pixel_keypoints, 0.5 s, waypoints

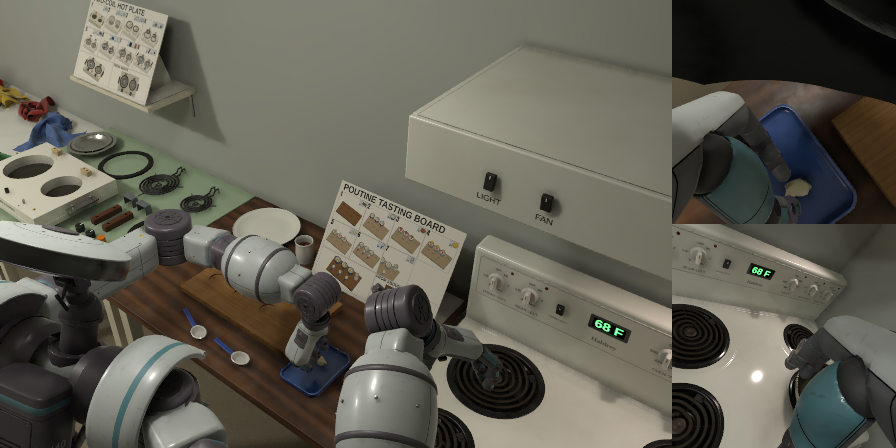R 207 293 1172, 1 82 57, 97 -15 20, 119, tips 21 -14 152, 30 130 154, 6 130 155. L -46 322 1595, 35 37 86, 59 -80 10, 8, tips 21 -38 153, 23 -79 155, 9 -54 93. Camera 1248, -1 -81 -58

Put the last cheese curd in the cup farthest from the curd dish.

R617666500575747500645724500t500500500 L491636526490681511485688505t500500500i500501500m500500500
